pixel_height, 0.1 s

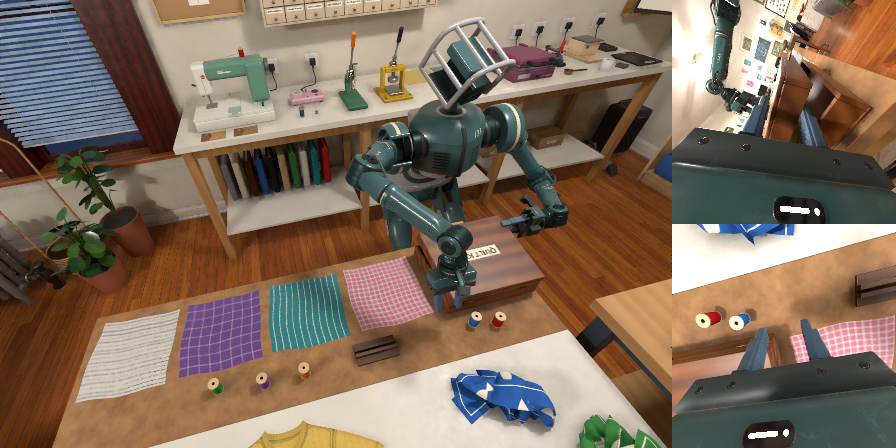R 253 751 453, 5 98 -20, -97 0 -23, 46. L 507 767 745, -97 0 -23, -4 99 16, 40. Base. Camera 864, -4 69 72, 100 6 0

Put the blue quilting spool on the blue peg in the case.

R458304106500500500500 L501227097500500500499 B500500500
